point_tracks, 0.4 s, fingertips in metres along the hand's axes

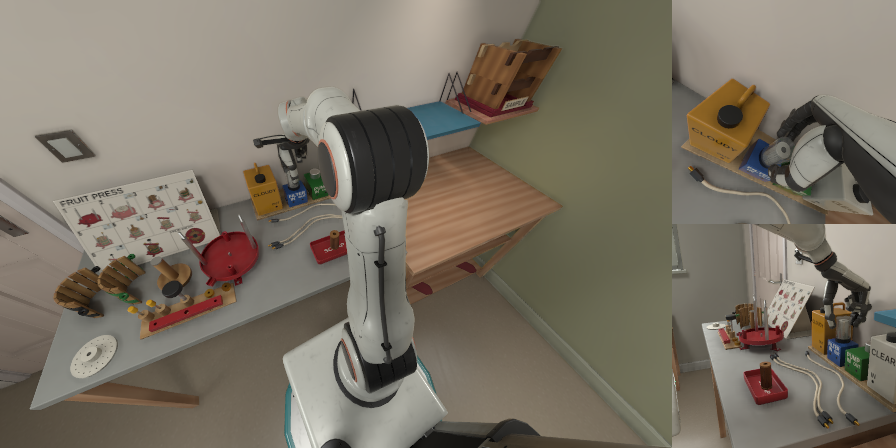R -168 -192 850, 0 66 75, -37 -70 61, 56, tips 21 28 176, 34 105 179, 9 105 177, -14 57 94, -30 56 83. Camera 666, 0 -65 -76
0: (285.2, 143.1, 0.760)
1: (293.2, 178.2, 0.827)
2: (288.2, 167.0, 0.873)
3 thumb: (0.021, 0.028, 0.176)
4 index: (0.034, 0.105, 0.179)
5 middle: (0.009, 0.105, 0.177)
6 ring: (-0.014, 0.057, 0.094)
7 little: (-0.030, 0.056, 0.083)

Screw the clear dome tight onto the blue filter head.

0: (285.7, 142.8, 0.759)
1: (296.8, 176.7, 0.831)
2: (285.4, 167.7, 0.868)
5 middle: (0.009, 0.106, 0.177)
7 little: (-0.030, 0.056, 0.084)
